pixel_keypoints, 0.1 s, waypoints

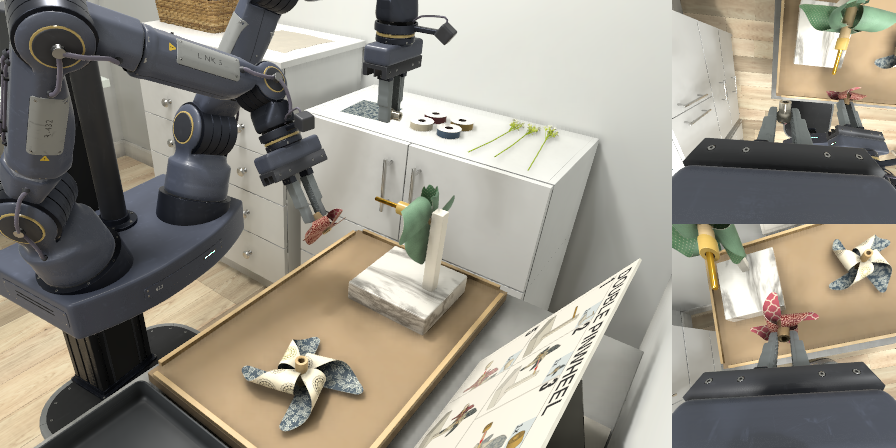R -38 -19 901, 38 91 16, -71 40 -58, 17. L 93 -194 928, -3 86 51, -61 39 -69, 19. Base. Camera 600, 3 -86 -51

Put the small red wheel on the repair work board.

R452400466474498484465505495 L558226499550334507556330493 B500500500
